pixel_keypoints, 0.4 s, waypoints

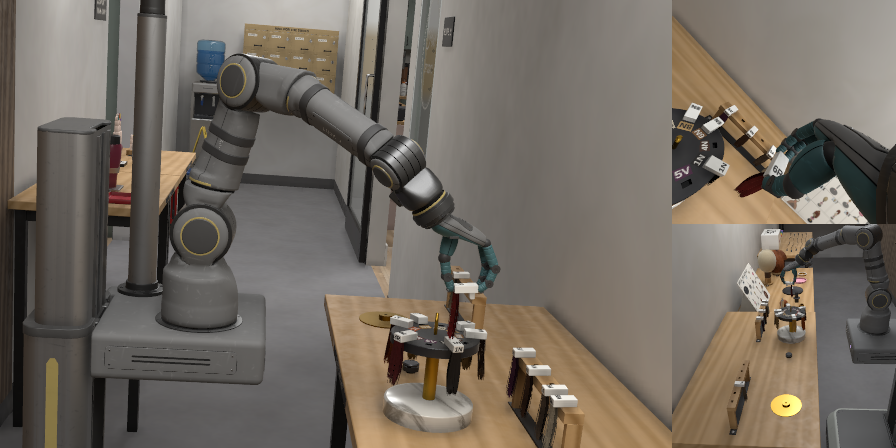R 197 91 1358, 1 98 19, 100 -2 6, 31, tips 13 16 105, 18 60 105, 3 60 105. Base. Camera 594, 8 -98 -19

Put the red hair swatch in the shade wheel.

R561472549545583548568584547t501515497i499492499m501495499 B500500500
